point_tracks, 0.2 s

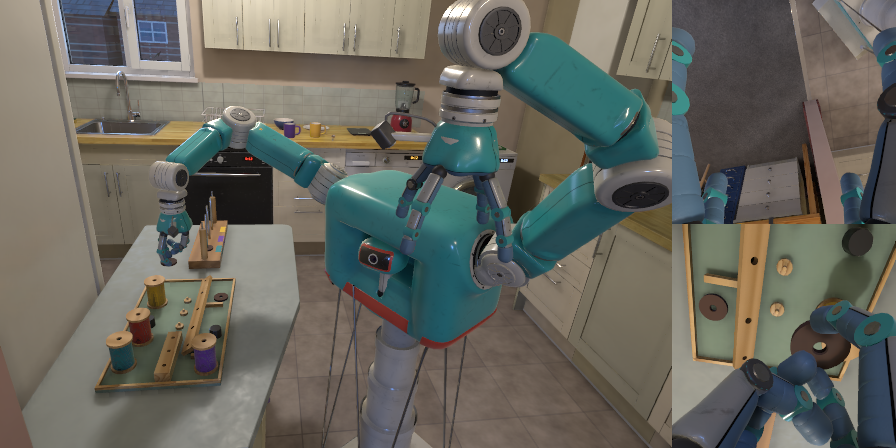R -406 84 1100, -4 93 38, -89 -20 41, 0, tips 0 24 81, 31 0 124, 0 32 124, 13 0 98. L 134 6 507, -5 92 40, -64 -33 69, 126, tips 0 73 123, 73 0 123, 0 -73 123, -73 0 123. Base. Camera 703, 5 -92 -39
0: (172.3, 211.9, 1.055)
1: (180.2, 256.5, 1.096)
2: (174.4, 254.7, 1.104)
3: (0.000, 0.024, 0.081)
4: (0.031, 0.000, 0.124)
5: (0.000, 0.032, 0.124)
6: (0.013, 0.000, 0.098)
10: (464.8, 126.1, 0.459)
11: (401.5, 209.0, 0.558)
12: (504.2, 251.3, 0.457)
13: (0.000, 0.073, 0.123)
14: (0.073, 0.000, 0.123)
15: (0.000, -0.073, 0.123)
16: (-0.073, 0.000, 0.123)
base: (0.000, 0.000, 0.000)

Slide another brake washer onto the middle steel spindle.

0: (178.0, 201.4, 1.100)
1: (185.2, 244.5, 1.142)
2: (179.3, 243.0, 1.148)
3: (0.000, 0.023, 0.083)
4: (0.027, 0.000, 0.123)
5: (0.000, 0.028, 0.123)
6: (0.015, 0.000, 0.096)
10: (464.7, 126.1, 0.460)
11: (401.5, 209.0, 0.558)
12: (504.2, 251.3, 0.457)
